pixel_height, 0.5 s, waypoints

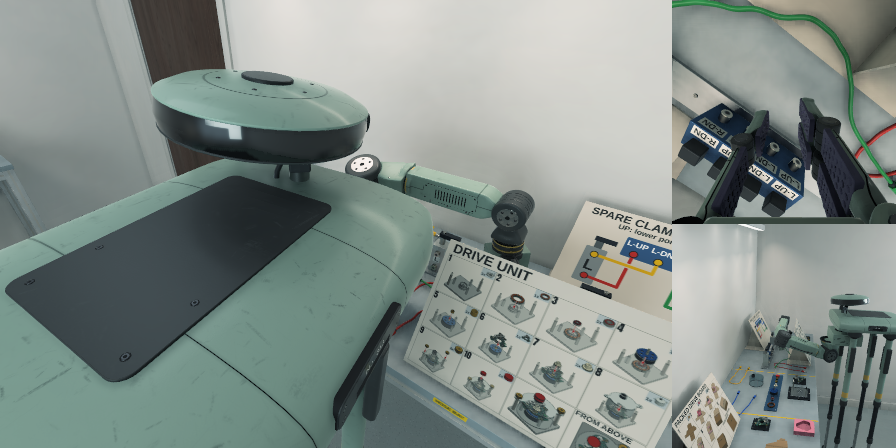R 424 590 593, 17 99 -2, -98 17 3, 30. Base. Camera 681, 1 55 84, 100 -2 0

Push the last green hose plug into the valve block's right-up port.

R441268094497437514500 B500500500
